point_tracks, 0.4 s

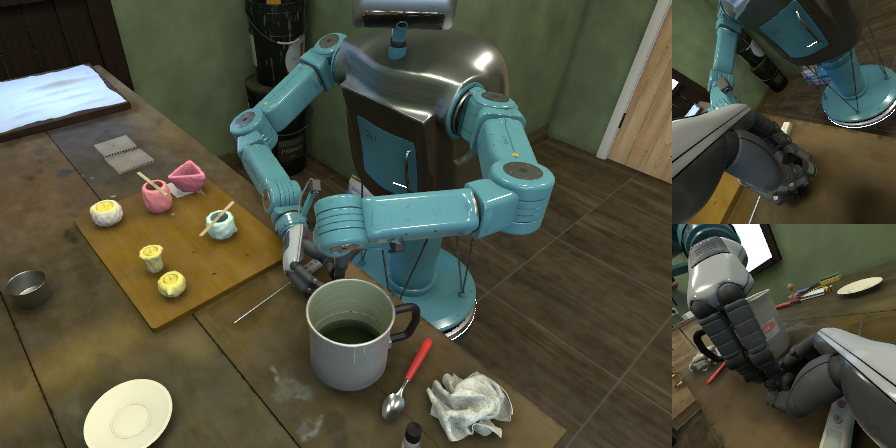R -4 113 881, 78 62 -8, -49 54 -68, 16, tips 15 31 124, 23 62 125, 7 62 125. L 1 85 855, -2 78 63, 16 62 -76, 11, tips 17 -33 125, 24 -60 125, 6 -59 125. Camera 656, 1 -78 -62
0: (282.3, 243.9, 0.891)
1: (337.5, 278.1, 0.894)
2: (327.7, 290.3, 0.869)
3: (0.015, 0.031, 0.124)
4: (0.023, 0.062, 0.125)
5: (0.007, 0.062, 0.125)
10: (336.8, 217.7, 0.779)
11: (336.8, 276.5, 0.843)
12: (333.9, 264.2, 0.867)
13: (0.017, -0.033, 0.125)
14: (0.024, -0.060, 0.125)
15: (0.006, -0.059, 0.125)

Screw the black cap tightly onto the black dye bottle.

0: (282.2, 243.8, 0.891)
1: (335.6, 280.4, 0.888)
2: (329.8, 287.7, 0.874)
3: (0.018, 0.060, 0.112)
4: (0.021, 0.046, 0.119)
5: (0.006, 0.049, 0.119)
10: (335.7, 218.6, 0.783)
11: (332.4, 274.9, 0.850)
12: (337.5, 267.9, 0.864)
13: (0.015, -0.052, 0.118)
14: (0.022, -0.050, 0.122)
15: (0.006, -0.052, 0.122)
